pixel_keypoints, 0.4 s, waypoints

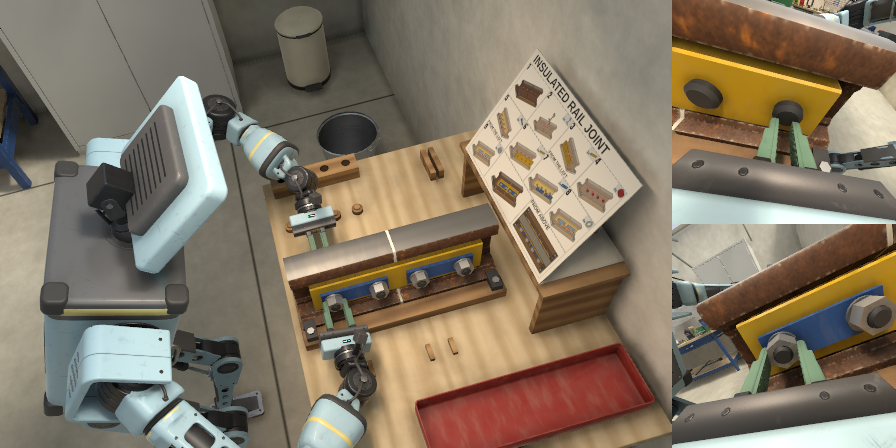R -2 194 1389, -23 -76 61, 97 -13 19, 35. L -33 85 1477, 26 94 -21, -96 26 -6, 16. Base. Camera 1316, -12 -60 -79

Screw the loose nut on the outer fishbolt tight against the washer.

R509690500489623498506620500 L474484498479555498493549498 B500500500
